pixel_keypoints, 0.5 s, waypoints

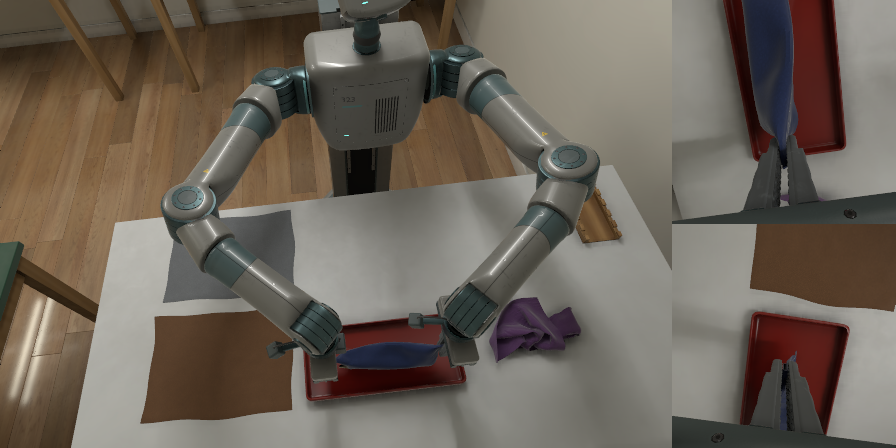R -18 307 937, 6 50 86, -10 -86 51, 7. L 241 277 938, 5 50 86, -10 -86 50, 8. Base. Camera 1934, -6 -51 -86

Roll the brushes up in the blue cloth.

R488705501494731503493716499 L619683501607696499609710502 B500500500
